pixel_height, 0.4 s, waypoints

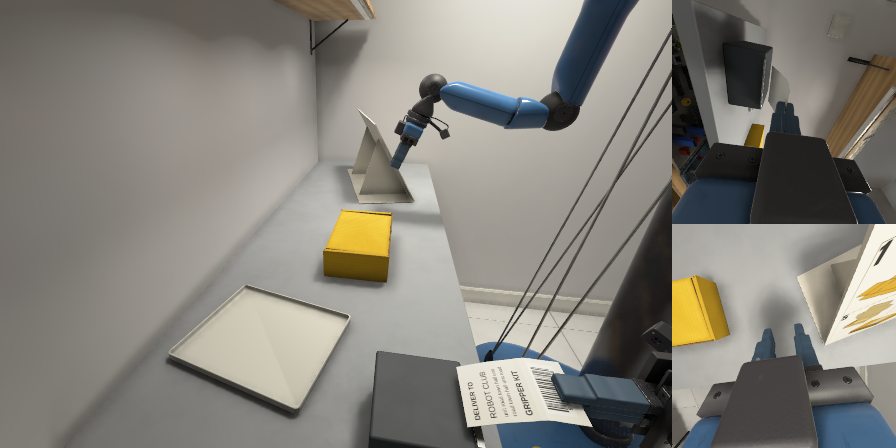R 182 260 968, -37 93 7, 18 0 98, 30. L 242 307 229, -98 1 18, -1 -100 0, 0. Base. Camera 423, 0 44 90, 100 0 0

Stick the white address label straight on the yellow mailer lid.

R395162162 L615381141499500501499 B500499500
